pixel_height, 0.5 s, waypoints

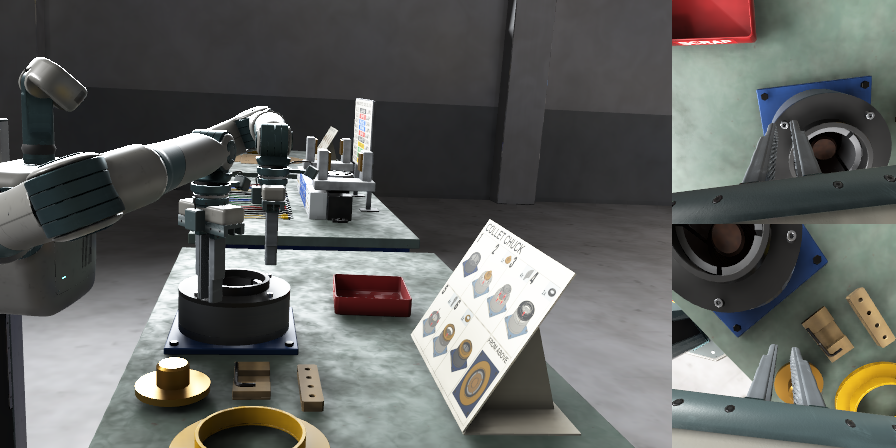R -209 376 1181, 0 100 0, 75 0 -66, 20. L -126 375 1455, 0 100 0, 14 0 -99, 20. Base. Camera 520, 1 20 98, 100 -5 0

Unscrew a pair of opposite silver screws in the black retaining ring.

R199275147501574500500 L270257145 B500500500
